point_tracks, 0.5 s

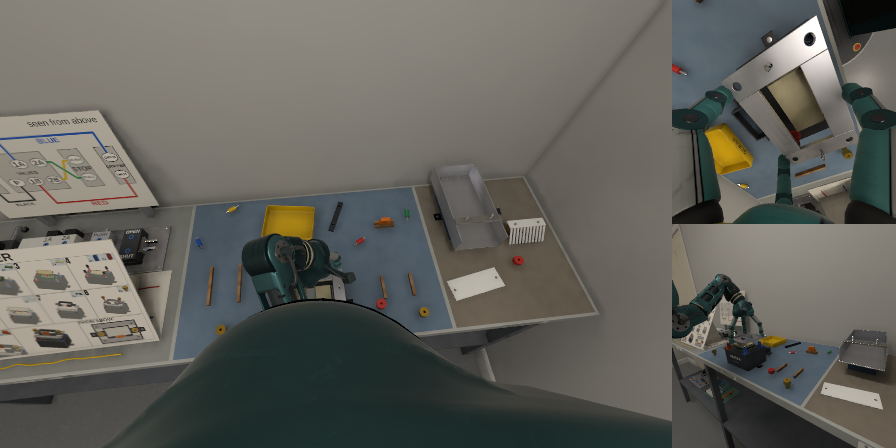R -57 137 735, 0 52 86, -81 50 -30, 130, tips 0 -72 154, 68 39 153, -61 35 155. Base. Camera 1688, 0 -52 -86
0: (307.0, 259.8, 0.632)
1: (336.4, 263.7, 0.758)
2: (283.5, 299.0, 0.712)
3: (0.000, -0.072, 0.154)
4: (0.068, 0.039, 0.153)
5: (-0.061, 0.035, 0.155)
base: (0.000, 0.000, 0.000)

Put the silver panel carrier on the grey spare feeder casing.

0: (308.6, 265.2, 0.644)
1: (334.8, 269.4, 0.767)
2: (288.1, 301.0, 0.727)
3: (0.000, -0.069, 0.154)
4: (0.055, 0.032, 0.156)
5: (-0.054, 0.031, 0.155)
